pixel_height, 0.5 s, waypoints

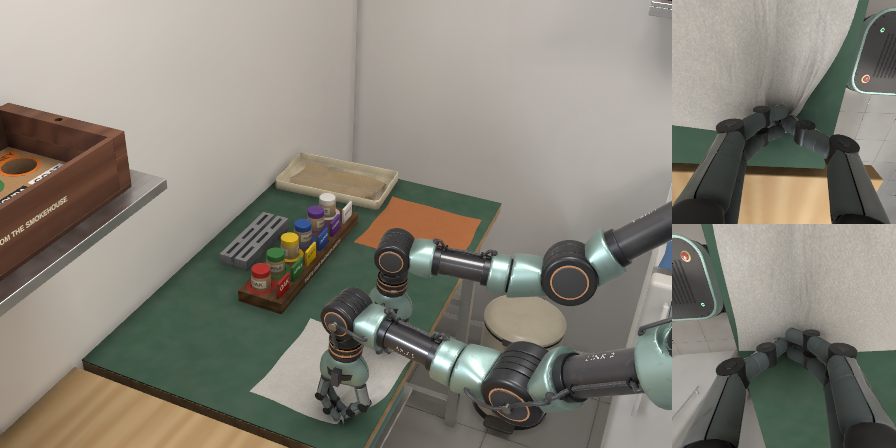R 122 1089 1246, -2 100 1, -90 -2 44, 0, tips 0 -5 145, 12 10 146, -12 11 147. L 31 1091 1063, -2 100 1, 90 2 -44, 0, tips 0 7 142, 12 -4 145, -12 -5 144. Base. Camera 1106, 1 54 84, 100 -2 0

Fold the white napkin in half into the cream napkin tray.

R387344024500500499541t500475501i500517500m500516500 L341411014500500500500t500488494i500511494m500511495
